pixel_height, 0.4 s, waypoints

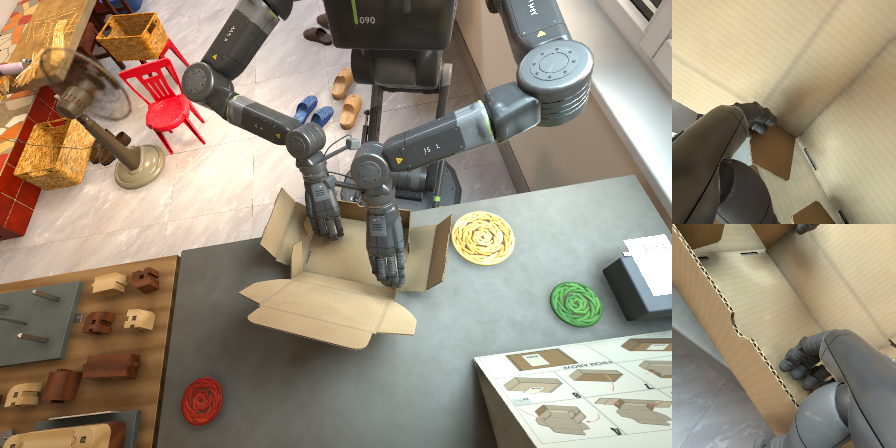R -140 784 434, 0 100 1, 17 1 -99, 67, tips 15 6 124, 21 88 125, 3 87 125, -12 81 121, -28 84 109. L 0 723 312, 34 94 6, 25 -15 96, 96, tips 15 24 116, 21 -118 117, 4 -118 118, -14 -122 113, -28 -115 94. Base. Camera 802, -15 87 47, 98 17 0

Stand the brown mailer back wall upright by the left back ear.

R335219011503500500498t500501500i500499501m501499500r500500500l500500500 L390234073507500499499t500501500i500501500m501500500r502505503l500500500 B500500500
